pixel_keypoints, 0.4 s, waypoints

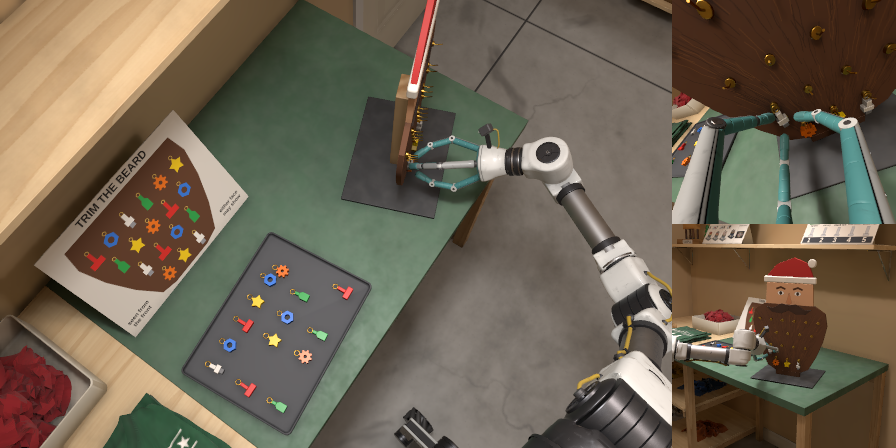R 185 -132 1441, -88 0 48, 48 -13 87, 33, tips 0 -22 199, 21 12 200, -19 12 199. Base. Camera 1415, -3 -38 -93

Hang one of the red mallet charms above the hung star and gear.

R646411488590416491596414487t500499501i499500500m499500501
